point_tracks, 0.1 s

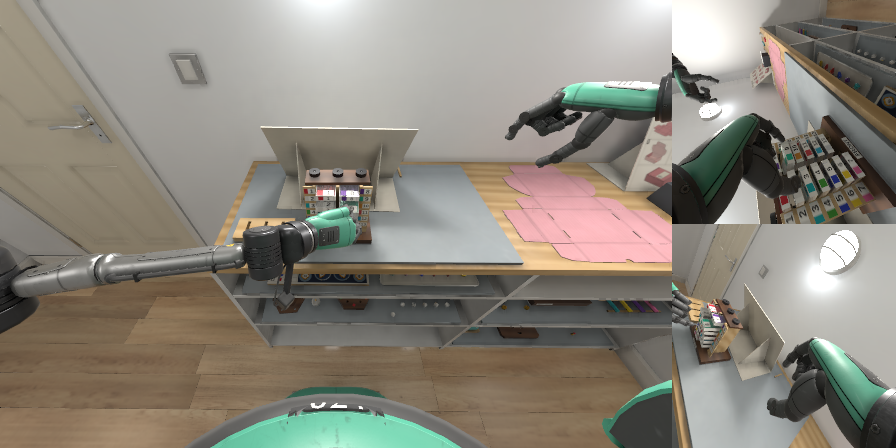R 345 -139 401, -22 43 88, -60 -77 23, 35, tips 15 12 124, 15 81 125, 7 44 74, -10 40 66, -21 39 60. L 5 -3 513, 3 -30 95, -100 -2 2, 38, tips 15 -10 124, 15 -83 125, 7 -43 74, -10 -40 66, -21 -39 60. Base. Head 0 45. Camera 543, 0 -68 -74
0: (615.5, 78.9, 0.296)
1: (540.0, 156.2, 0.395)
2: (515.4, 135.1, 0.408)
3: (0.015, 0.012, 0.124)
4: (0.015, 0.081, 0.125)
5: (0.007, 0.044, 0.074)
6: (-0.010, 0.040, 0.066)
7: (-0.021, 0.039, 0.060)
10: (336.0, 241.7, 0.398)
11: (324.5, 221.7, 0.513)
12: (349.8, 222.1, 0.512)
13: (0.015, -0.010, 0.124)
14: (0.015, -0.083, 0.125)
15: (0.007, -0.043, 0.074)
16: (-0.010, -0.040, 0.066)
17: (-0.021, -0.039, 0.060)
base: (0.000, 0.000, 0.000)
head: (0.001, 0.785)

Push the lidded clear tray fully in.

0: (615.5, 79.0, 0.296)
1: (540.1, 156.3, 0.395)
2: (515.4, 135.1, 0.408)
4: (0.015, 0.082, 0.125)
6: (-0.010, 0.040, 0.065)
10: (335.7, 240.8, 0.400)
11: (324.4, 221.1, 0.515)
12: (349.5, 221.5, 0.514)
14: (0.015, -0.084, 0.125)
16: (-0.010, -0.040, 0.065)
